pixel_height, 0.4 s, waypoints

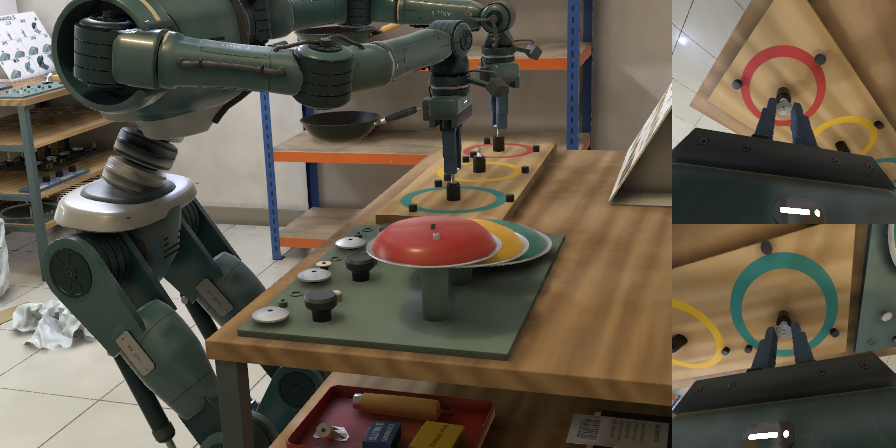R 176 381 1651, 1 100 0, -34 0 -94, 21. L 311 381 2018, 0 100 -1, 19 -1 -98, 21. Base. Camera 461, -2 28 96, 100 6 0

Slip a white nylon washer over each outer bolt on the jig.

R452170069500500500494 L498126069500500500494 B500500500
